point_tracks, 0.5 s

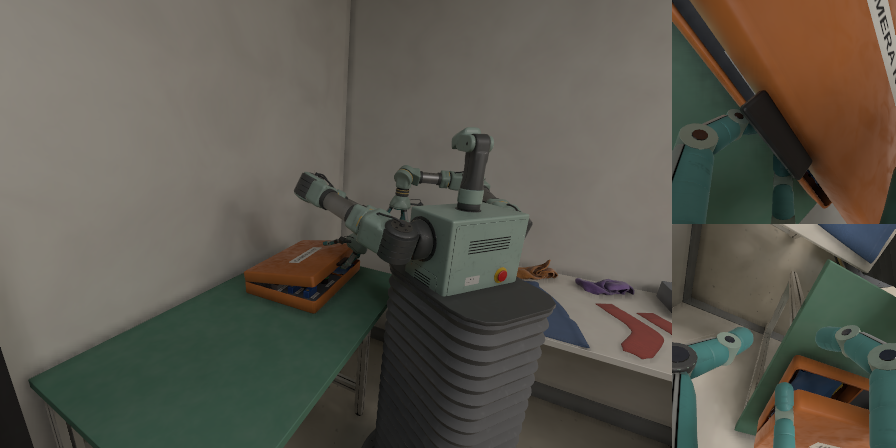R 280 13 1426, -10 95 31, -55 20 -81, 60, tips 0 -37 147, 33 19 147, -33 19 147. L 27 153 1250, -53 71 46, -73 -66 19, 84, tips 0 103 136, 20 -13 147, -20 -13 147. Base. Camera 622, 4 -96 -28
0: (399.7, 200.7, 1.389)
1: (398.7, 224.0, 1.458)
2: (391.9, 227.6, 1.394)
3: (0.000, -0.037, 0.147)
4: (0.033, 0.019, 0.147)
5: (-0.033, 0.019, 0.147)
10: (358.2, 240.4, 1.195)
11: (332.3, 252.0, 1.260)
12: (351.1, 269.5, 1.241)
13: (0.000, 0.103, 0.136)
14: (0.020, -0.013, 0.147)
15: (-0.020, -0.013, 0.147)
base: (0.000, 0.000, 0.000)

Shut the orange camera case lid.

3: (0.000, -0.038, 0.147)
10: (359.2, 250.7, 1.205)
11: (333.2, 261.4, 1.269)
12: (351.5, 279.0, 1.251)
14: (0.020, -0.012, 0.147)
15: (-0.020, -0.011, 0.146)
